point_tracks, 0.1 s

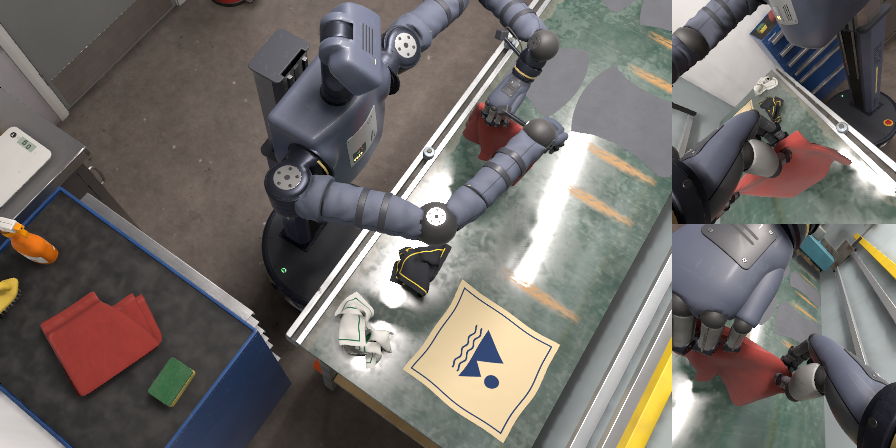R 511 -201 1518, 1 39 92, 69 -67 27, 2, tips 19 43 122, 21 61 126, 4 59 125, -12 53 122, -27 54 109. L 411 -288 1555, 1 38 93, 69 -68 26, 1, tips 15 -44 121, 22 -60 126, 3 -59 125, -13 -55 122, -28 -54 109. Base. Camera 1581, -2 -38 -92
0: (548.6, 119.1, 1.407)
1: (531.1, 147.6, 1.515)
2: (536.3, 142.0, 1.521)
3: (0.019, 0.043, 0.122)
4: (0.021, 0.061, 0.126)
5: (0.004, 0.059, 0.125)
6: (-0.012, 0.053, 0.122)
7: (-0.027, 0.054, 0.109)
10: (502.3, 86.8, 1.444)
11: (493.5, 111.2, 1.557)
12: (488.5, 116.2, 1.552)
13: (0.015, -0.044, 0.121)
14: (0.022, -0.060, 0.126)
15: (0.003, -0.059, 0.125)
16: (-0.013, -0.055, 0.122)
17: (-0.028, -0.054, 0.109)
base: (0.000, 0.000, 0.000)

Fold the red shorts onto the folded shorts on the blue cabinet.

0: (548.8, 119.3, 1.407)
1: (531.6, 147.5, 1.515)
2: (536.2, 142.6, 1.521)
3: (0.021, 0.077, 0.101)
4: (0.020, 0.035, 0.115)
5: (0.005, 0.046, 0.119)
6: (-0.012, 0.052, 0.122)
10: (502.0, 86.8, 1.444)
11: (493.1, 111.3, 1.558)
12: (488.5, 116.1, 1.552)
13: (0.021, -0.077, 0.101)
14: (0.019, -0.034, 0.114)
15: (0.004, -0.047, 0.119)
16: (-0.012, -0.052, 0.121)
